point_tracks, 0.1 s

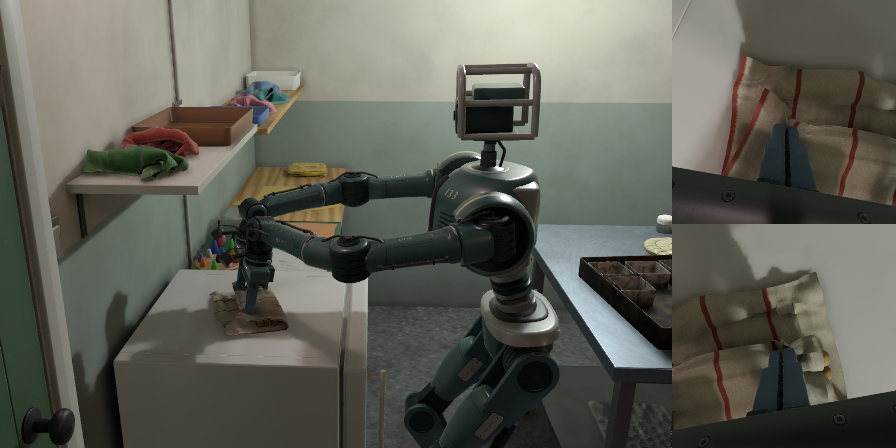R -259 164 1791, -19 94 26, -30 -31 90, 2. L -217 210 1653, -18 95 26, -29 -31 91, 2. Base. Camera 773, 0 -95 -32
0: (246.8, 241.7, 1.760)
1: (240.4, 284.6, 1.782)
2: (239.1, 281.5, 1.801)
10: (256.0, 262.0, 1.621)
11: (248.1, 304.7, 1.663)
12: (249.6, 308.3, 1.643)
base: (0.000, 0.000, 0.000)

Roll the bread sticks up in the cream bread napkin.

0: (246.8, 241.7, 1.763)
1: (241.0, 285.7, 1.777)
2: (238.8, 280.5, 1.810)
10: (256.2, 262.2, 1.620)
11: (247.9, 303.7, 1.668)
12: (250.3, 309.9, 1.635)
